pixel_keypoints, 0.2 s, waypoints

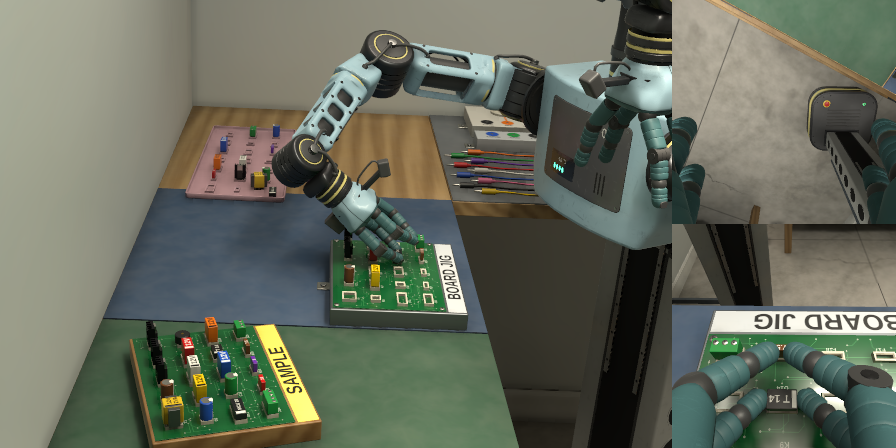R 109 33 1653, 75 60 28, 2 40 -92, 2, tips 19 -11 131, 19 7 131, -19 16 131, -19 -19 131. L 337 -58 1159, -5 91 41, -44 -38 81, 112, tips 19 66 131, 19 -66 131, -19 -66 131, -19 66 131. Base. Camera 755, 5 -91 -40

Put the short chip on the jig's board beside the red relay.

R510462500565520507567538493t500490500i500514500m500505500r500499500 L810270500755395500833454500 B500500500
